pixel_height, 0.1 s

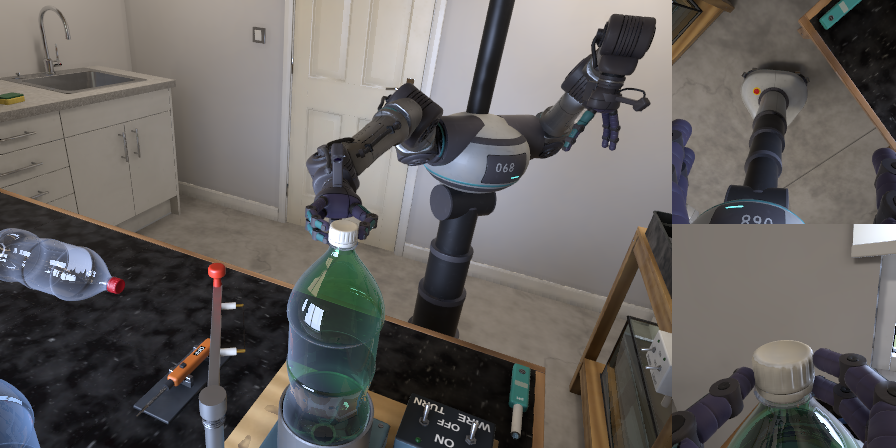R 26 228 431, 6 0 -100, -100 0 -6, 26, tips 0 -19 96, 8 19 97, -8 17 96. L 450 199 760, 0 100 0, -93 0 -37, 83, tips 0 50 96, 8 -49 97, -8 -49 97. Camera 615, 4 45 89, 100 -8 0

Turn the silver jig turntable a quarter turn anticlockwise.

R341229388500500500500t500501500i500501500m500501500 L588144416
